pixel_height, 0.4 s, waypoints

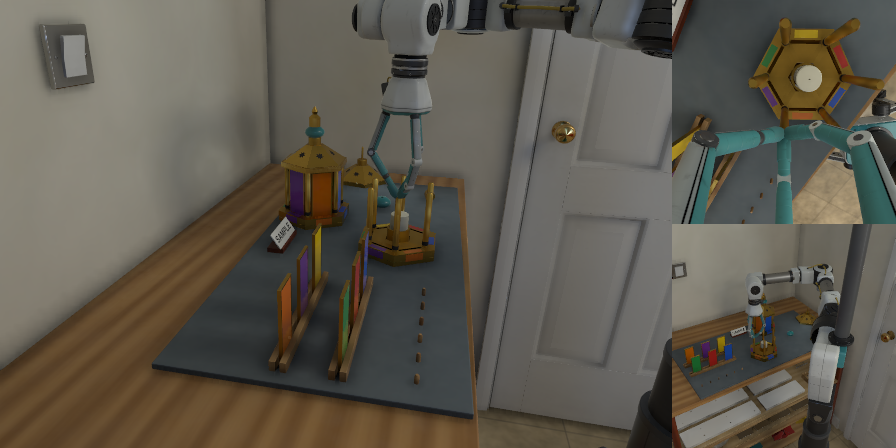R 120 289 851, -1 100 0, 98 1 -19, 0, tips 0 -5 198, 6 3 197, -5 3 197. Base. Camera 441, 1 38 92, 100 -2 0

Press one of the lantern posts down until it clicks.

R398197140501500499524t500523493i478489493m521488493 B500500501
